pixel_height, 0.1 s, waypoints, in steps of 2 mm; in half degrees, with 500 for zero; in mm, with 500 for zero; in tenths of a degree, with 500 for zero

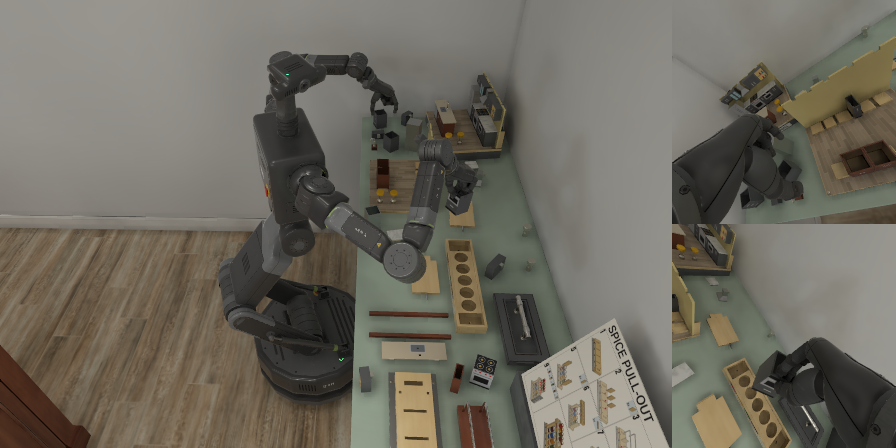R 323 979 1133, 0 100 0, 91 0 43, 0, tips 15 39 124, 24 51 126, 6 54 125, -10 43 56, -22 42 51. L 153 1052 1724, 0 100 0, -99 0 -12, 48, tips 15 -3 124, 15 -90 125, 6 -44 74, -10 -40 66, -21 -39 59. Base. Camera 2124, -2 69 72, 100 3 0

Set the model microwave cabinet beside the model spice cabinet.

R444177568501514497500t502516494i498492497m500493496r500500500l501499501 L383110535500500500499t500500500i500500500m500500499l500500500 B500500500
